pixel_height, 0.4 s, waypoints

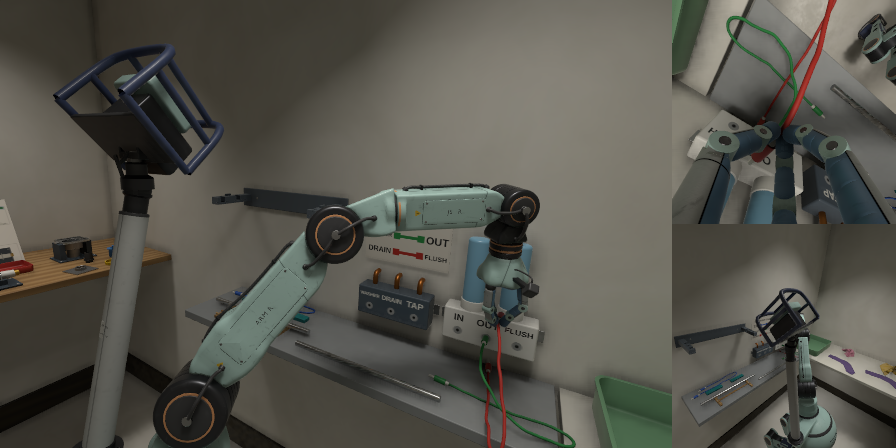R 357 325 656, 7 99 10, -91 2 42, 1, tips 0 -13 147, 5 4 147, -5 3 148. Base. Camera 542, 1 19 98, 100 -4 0

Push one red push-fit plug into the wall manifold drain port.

R451303228500488500539t500530480i466479467m536478464 B500500501
